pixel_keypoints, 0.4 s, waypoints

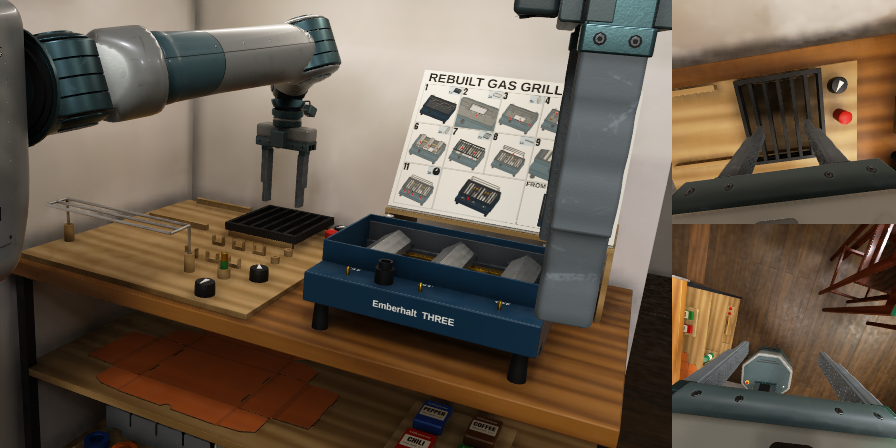R 125 16 369, -8 96 27, -29 24 -93, 128. L -121 -58 1531, -8 96 27, 91 18 -38, 73. Base. Camera 468, 8 -96 -27

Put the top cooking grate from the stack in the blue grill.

R765202500723494500728611500 L448413508463495508428484508
